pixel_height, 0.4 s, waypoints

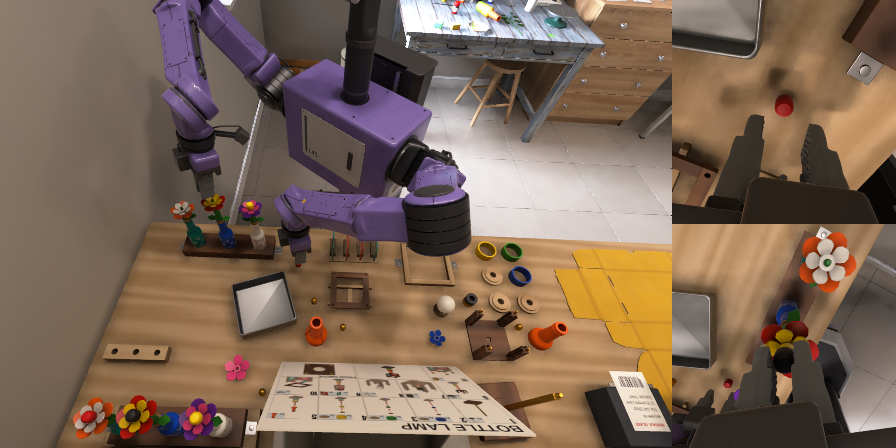R -264 566 487, -13 99 -9, -57 0 82, 16. L -59 771 445, 0 100 0, -29 0 96, 31. Base. Camera 833, 4 81 58, 100 -5 0

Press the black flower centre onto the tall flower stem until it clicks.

R208191253500500500485 L298253062500500500500 B500500500
